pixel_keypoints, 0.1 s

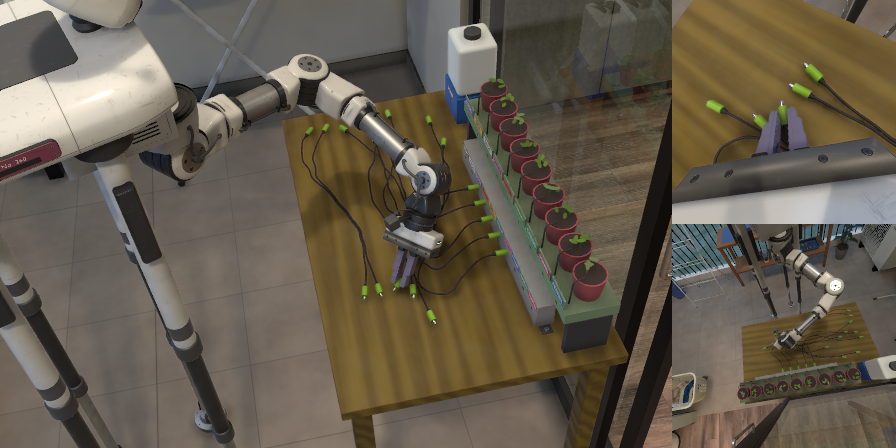R 135 116 1700, -25 92 29, -81 -37 45, 11. Base. Camera 1335, -10 -69 -72

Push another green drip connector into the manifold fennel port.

R578492497569576497561571493 B500500500
